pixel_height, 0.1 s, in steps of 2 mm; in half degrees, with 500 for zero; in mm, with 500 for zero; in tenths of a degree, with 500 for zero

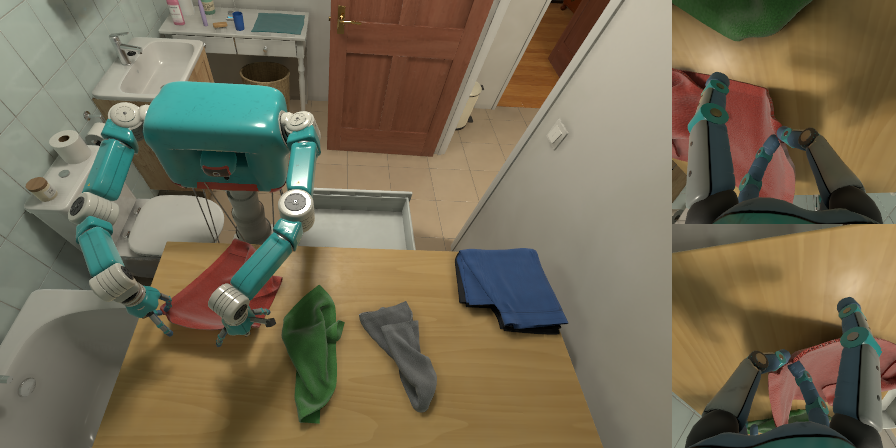R -466 938 322, 11 99 1, 79 -10 60, 2, tips 0 0 121, 75 0 122, 0 15 122, -75 0 122. L -221 938 280, -4 100 4, 59 5 -80, 0, tips 0 -1 121, 77 0 122, 0 -15 121, -76 0 122. Base. Camera 1881, 4 82 57, 100 -4 0

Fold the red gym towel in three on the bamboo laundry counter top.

R158309478496491503498t500518485i500500500m500470480r500500500 L243323478496506499499t500482485i500500500m500527483r499500500 B500500500
